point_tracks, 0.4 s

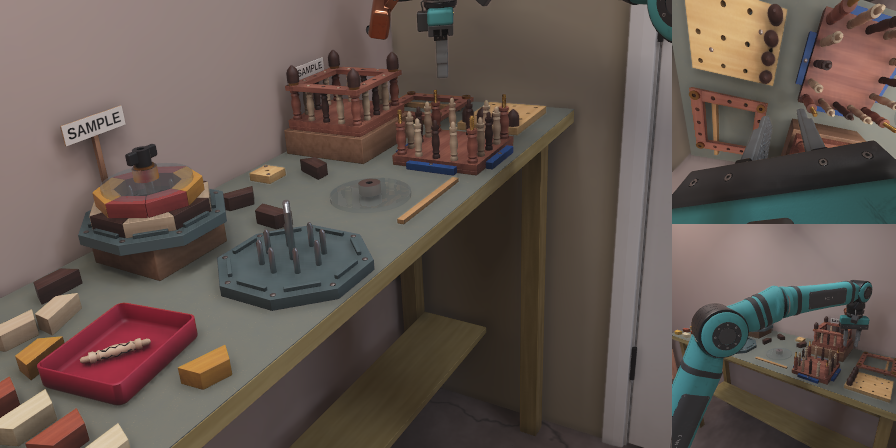R 211 -307 1452, 9 91 40, -14 41 -90, 36. Camera 1324, -9 -91 -41
0: (439.4, 5.4, 1.403)
1: (441.8, 64.8, 1.477)
2: (441.4, 71.1, 1.426)

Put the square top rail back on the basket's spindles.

0: (411.9, 17.7, 1.492)
1: (420.9, 73.0, 1.561)
2: (408.3, 79.5, 1.520)
